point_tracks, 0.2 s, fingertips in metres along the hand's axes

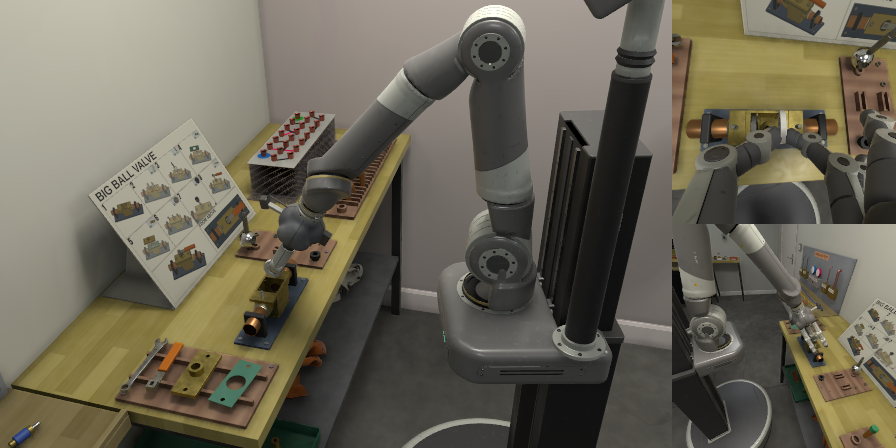R -125 84 1443, -40 62 67, 35 -58 74, 1, tips 0 -14 175, 30 98 176, 0 10 178, -30 105 172. Base. Camera 932, -4 -85 -52
0: (298.6, 227.7, 1.362)
1: (276.9, 263.8, 1.435)
2: (280.7, 258.0, 1.450)
3 thumb: (0.000, -0.014, 0.175)
4 index: (0.030, 0.098, 0.176)
5 middle: (0.000, 0.010, 0.178)
6 ring: (-0.030, 0.105, 0.172)
base: (0.000, 0.000, 0.000)

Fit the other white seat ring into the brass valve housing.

0: (298.4, 229.4, 1.365)
1: (276.7, 265.2, 1.438)
2: (280.4, 259.7, 1.453)
3 thumb: (0.000, 0.003, 0.167)
5 middle: (0.000, -0.017, 0.163)
6 ring: (-0.030, 0.108, 0.170)
